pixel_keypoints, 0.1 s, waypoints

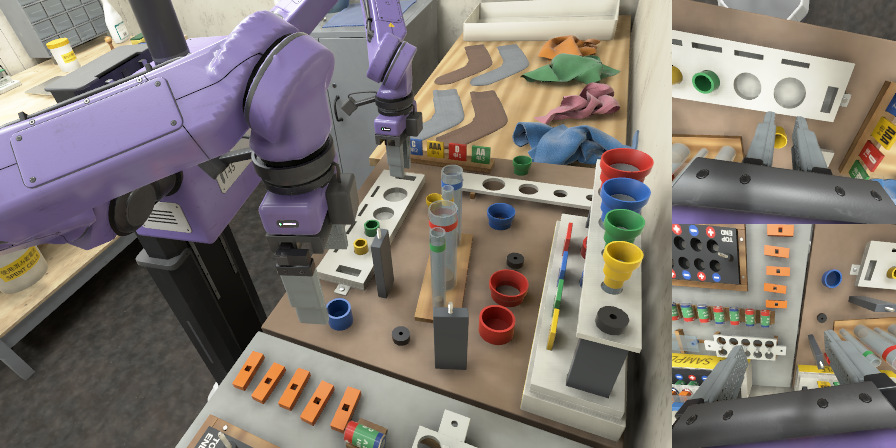R -12 51 461, 16 76 63, 20 -65 74, 94. L 128 -115 881, 16 77 62, 46 -61 64, 24. Base. Camera 583, -16 -76 -63

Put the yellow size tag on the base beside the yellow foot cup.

R464429501475636500498517501 L572309538579382535572398536 B500500500
